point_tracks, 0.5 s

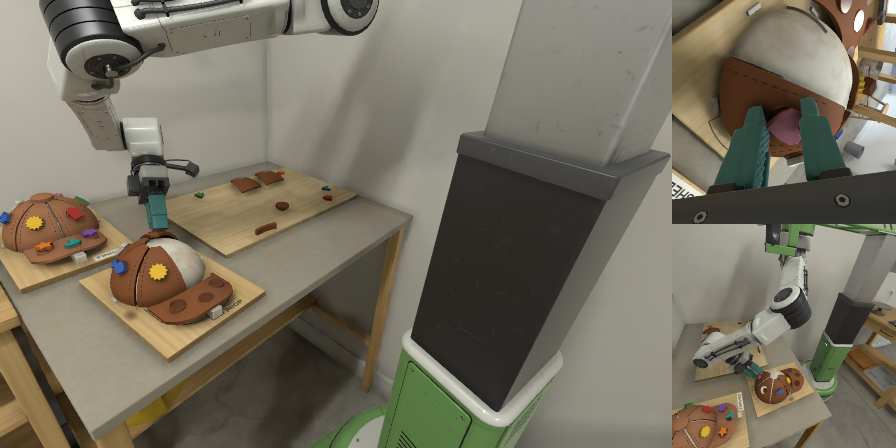R -373 7 701, 27 93 -24, 56 -36 -74, 27. Base. Camera 1304, 8 -88 -47
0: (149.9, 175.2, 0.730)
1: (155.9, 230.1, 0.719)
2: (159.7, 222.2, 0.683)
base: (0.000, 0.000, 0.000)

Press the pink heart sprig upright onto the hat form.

0: (150.5, 178.6, 0.733)
1: (157.5, 231.3, 0.712)
2: (159.2, 227.8, 0.696)
